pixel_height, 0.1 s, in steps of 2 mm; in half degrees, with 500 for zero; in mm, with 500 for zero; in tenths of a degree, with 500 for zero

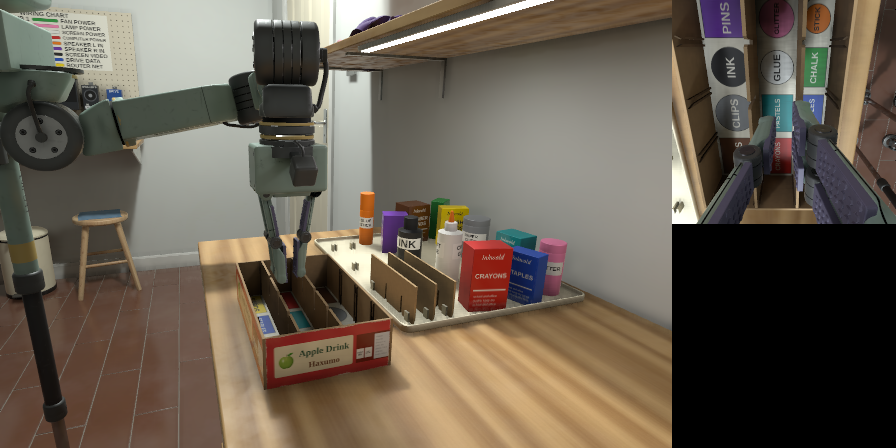R -56 188 503, 0 100 0, -94 0 -33, 13. Base. Camera 1082, 0 26 97, 100 -2 0

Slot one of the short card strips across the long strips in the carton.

R324254450501500501503 B500500500
